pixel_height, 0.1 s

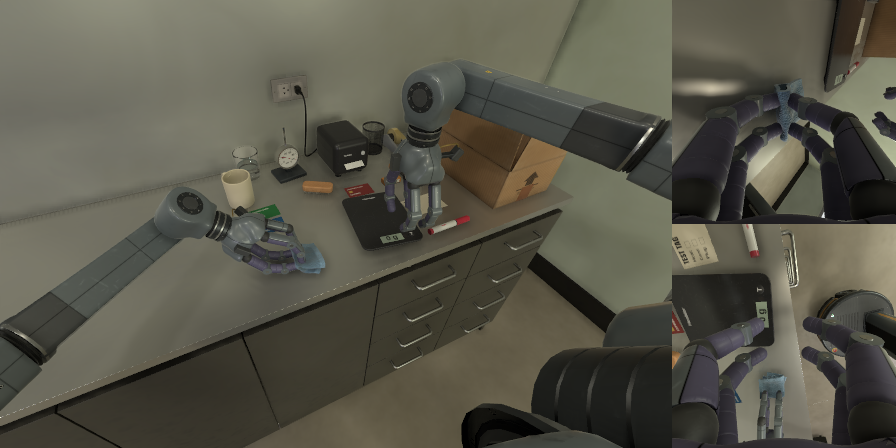R 159 450 528, 0 100 0, 27 0 -96, 48, tips 22 -34 175, 22 33 176, -22 34 176, -22 -34 176. L -100 559 501, 73 66 17, 64 -75 15, 5, tips 22 12 177, 22 -13 175, -22 -10 176, -22 14 177. Camera 594, 0 67 74, 100 0 0

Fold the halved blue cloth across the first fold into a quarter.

R406213143500500500499t500500500i500500500m500501500r500499500 L295254035496500516517t500511499i500490500m500487500r500509499
